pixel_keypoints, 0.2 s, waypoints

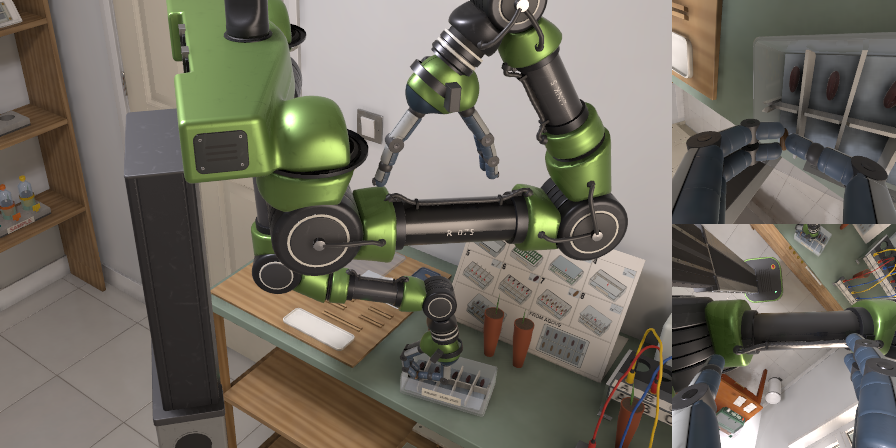R 130 -70 1012, 0 84 54, 98 -11 18, 126, tips 0 -75 146, 12 74 147, -12 74 147. L 183 344 1770, -40 67 63, 82 56 -6, 2, tips 0 10 129, 12 -9 130, -12 -9 131. Base. Camera 2128, 0 -84 -54

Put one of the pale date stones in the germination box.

R605289500 L604679500583729500574719500t500502500i500498500m500498500 B500500500
